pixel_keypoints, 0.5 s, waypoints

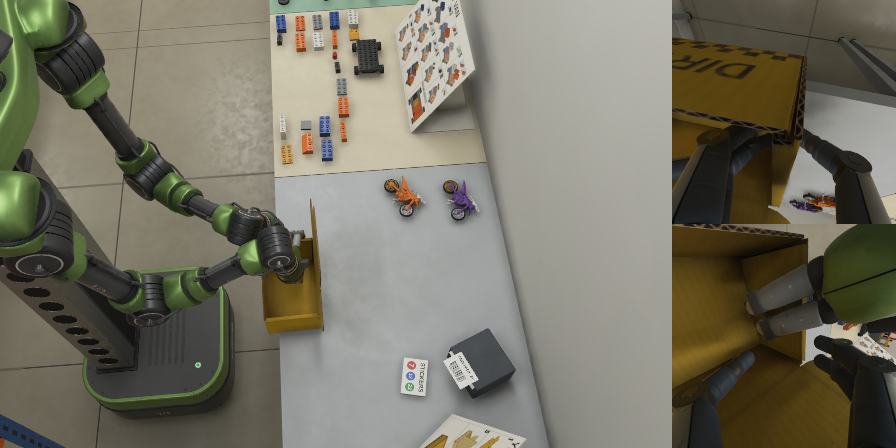R -94 73 1712, 15 -21 97, -10 -97 -20, 65, tips 0 -42 145, 12 41 147, -12 40 147. L -126 74 1776, 42 53 74, -9 -79 61, 15, tips 0 16 143, 12 -17 145, -12 -16 145. Base. Camera 2419, -3 -49 -87

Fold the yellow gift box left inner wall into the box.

R453560500465567501461515500t500500500i500500500m500500500 L430498505452533500452542504t500480490i500516494m500519493 B500500500
